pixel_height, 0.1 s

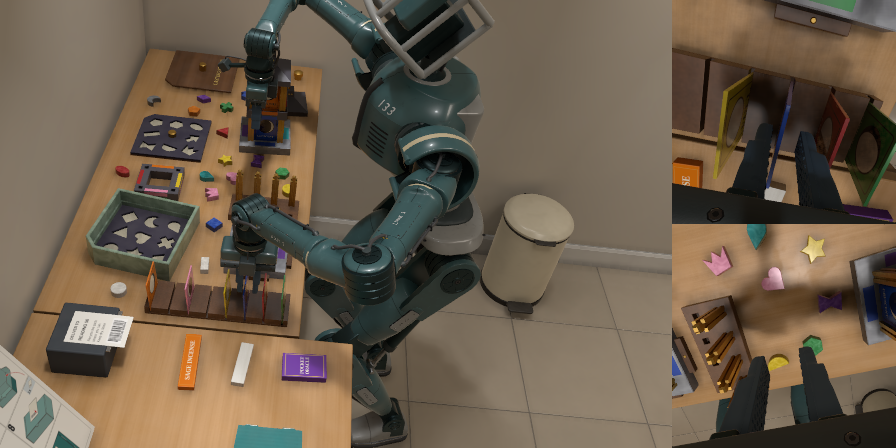R -75 1029 1484, 0 100 0, 3 0 100, 26. L -53 1147 1044, 0 100 0, 100 0 -3, 21. Base. Camera 1223, 8 67 74, 99 -12 0

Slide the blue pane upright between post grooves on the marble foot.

R255119194 L247285077500500500479 B500500500
